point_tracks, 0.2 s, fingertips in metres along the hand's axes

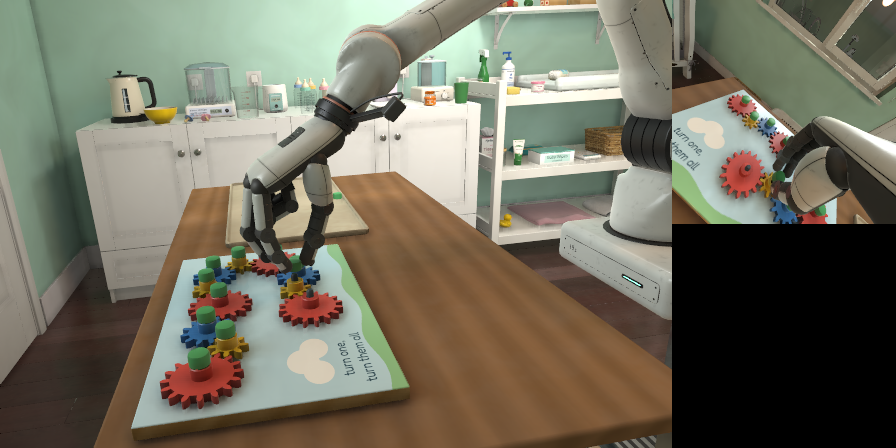R -61 45 725, 5 95 31, -95 14 -28, 14, tips 21 48 176, 34 82 178, 9 84 178, -15 60 80, -31 60 72. Base. Camera 348, -5 -95 -31
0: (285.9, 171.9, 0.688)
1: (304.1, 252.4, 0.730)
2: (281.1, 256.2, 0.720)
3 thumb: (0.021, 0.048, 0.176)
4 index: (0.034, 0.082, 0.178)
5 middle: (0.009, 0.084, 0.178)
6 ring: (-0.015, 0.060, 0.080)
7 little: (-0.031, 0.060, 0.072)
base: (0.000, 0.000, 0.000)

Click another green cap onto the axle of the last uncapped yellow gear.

0: (286.4, 175.1, 0.690)
1: (299.9, 255.9, 0.730)
2: (286.4, 258.1, 0.724)
3 thumb: (0.022, 0.058, 0.173)
4 index: (0.033, 0.078, 0.176)
5 middle: (0.009, 0.079, 0.176)
6 ring: (-0.015, 0.061, 0.079)
7 little: (-0.030, 0.059, 0.072)
